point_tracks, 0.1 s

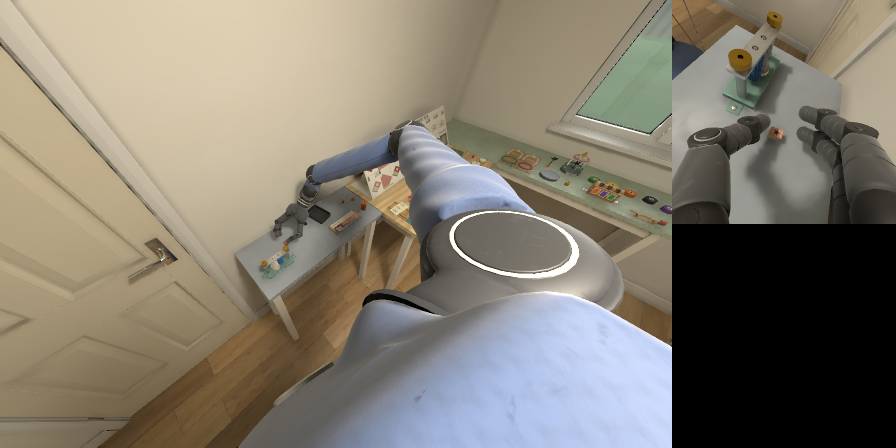R -252 59 1094, -51 84 19, -84 -54 11, 36, tips 0 -30 177, 15 29 178, -15 29 178. Base. Head -43 49. Camera 935, 0 -65 -76
0: (295.2, 214.3, 1.072)
1: (288.0, 238.2, 1.091)
2: (278.8, 232.0, 1.097)
3: (0.000, -0.030, 0.177)
4: (0.015, 0.029, 0.178)
5: (-0.015, 0.029, 0.178)
base: (0.000, 0.000, 0.000)
head: (-0.754, 0.852)

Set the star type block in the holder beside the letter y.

0: (295.4, 216.3, 1.081)
1: (288.2, 239.8, 1.101)
2: (279.5, 234.0, 1.107)
3: (0.000, -0.028, 0.177)
4: (0.015, 0.027, 0.178)
5: (-0.015, 0.027, 0.178)
head: (-0.753, 0.851)
